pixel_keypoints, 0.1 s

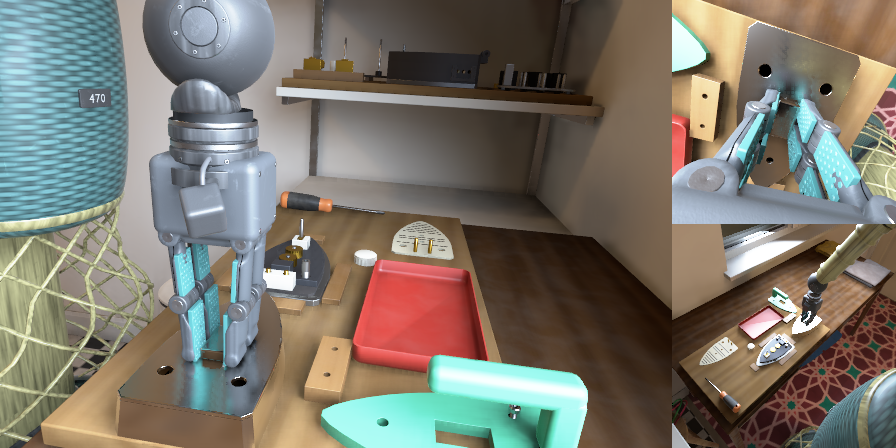R -96 87 392, -5 95 31, -99 -9 14, 21. Camera 280, 5 -95 -31

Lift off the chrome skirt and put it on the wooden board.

R380451501417664499354652504
